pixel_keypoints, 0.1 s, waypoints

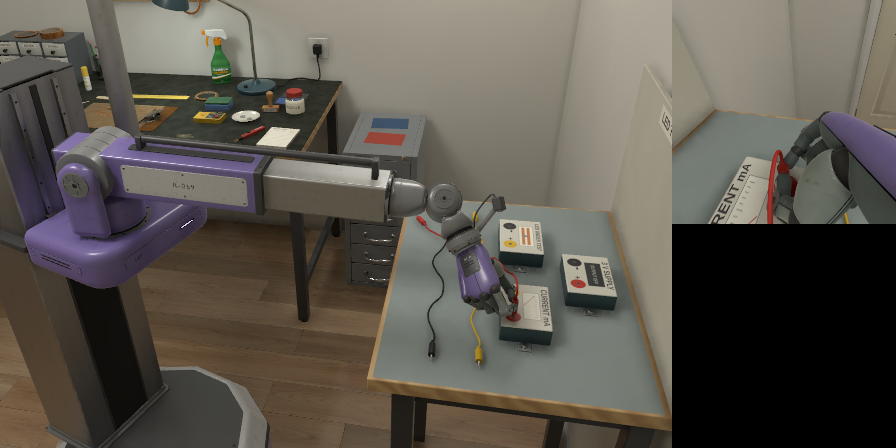R 324 151 1143, 69 66 30, -22 58 -78, 0, tips 18 37 103, 19 59 104, 7 32 71, -8 29 64, -17 31 57. Base. Camera 800, -3 -85 -53

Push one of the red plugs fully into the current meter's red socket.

R635561500678617500678629500t500505497i501495497m500500500r500500499l501500502 B499500500
